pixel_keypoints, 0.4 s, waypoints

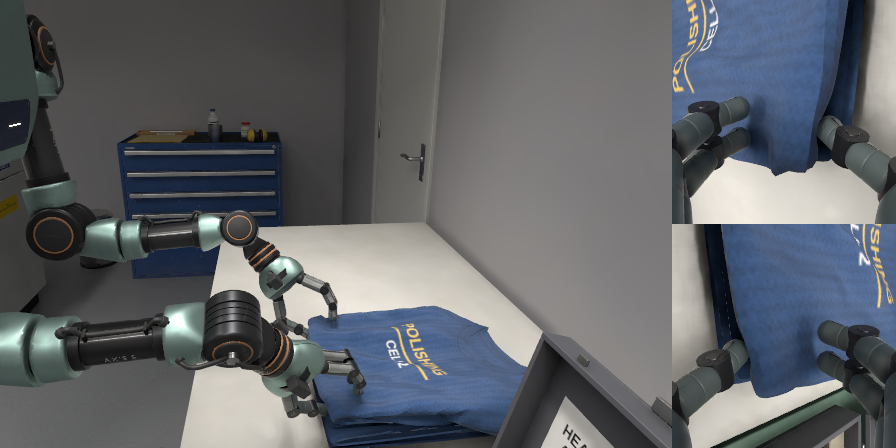R 1 258 729, 53 57 63, 77 -64 -8, 45, tips 0 -32 146, 12 30 146, -12 30 147. L -34 190 934, 64 77 1, -77 64 8, 44, tips 0 30 145, 12 -30 146, -12 -31 146. Base. Camera 559, 2 -95 -31

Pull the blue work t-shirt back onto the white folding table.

R448706497479770498510734498t500500500i500500500m500500500 L439573501464661499491628499t500504501i500500500m500500500 B500500500
